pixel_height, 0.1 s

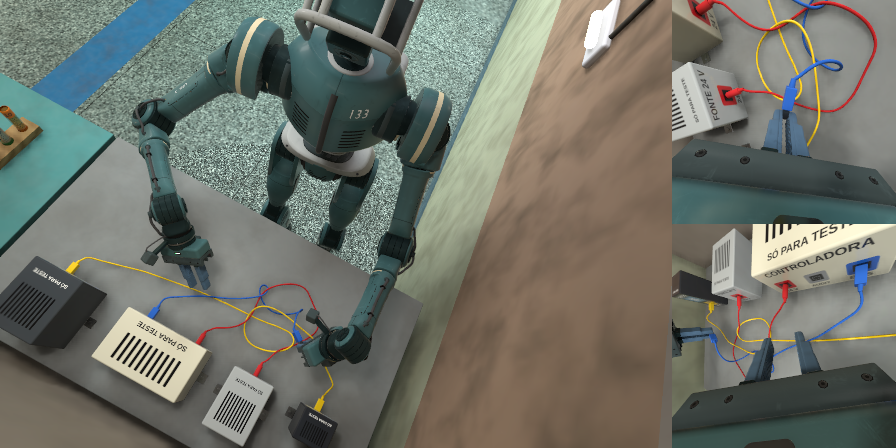R -174 953 210, 27 74 -61, -87 45 17, 31. L 96 994 65, -41 91 3, 80 35 49, 7. Base. Camera 1091, 17 91 38, 98 -18 0

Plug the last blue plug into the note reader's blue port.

R207281146502491485500 L278335096495516522493 B500500500
